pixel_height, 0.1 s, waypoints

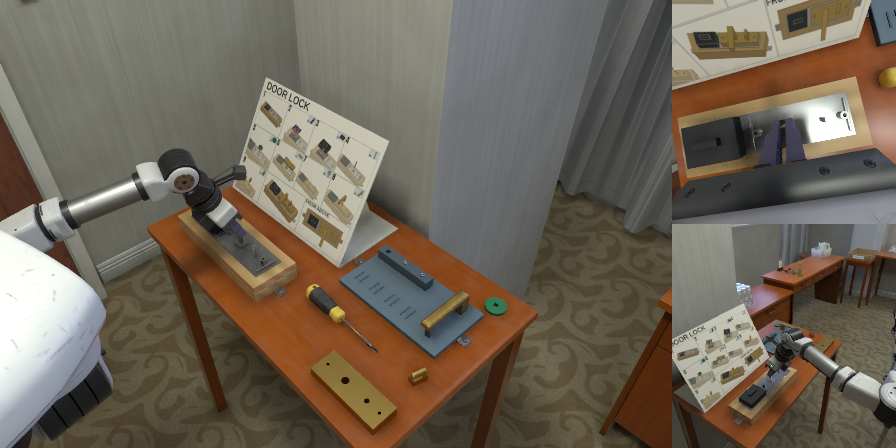R -240 775 888, 31 91 27, 65 0 -76, 7. Base. Camera 865, -2 65 76, 100 4 0

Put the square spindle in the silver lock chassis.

R237229090500500500540 B500500500
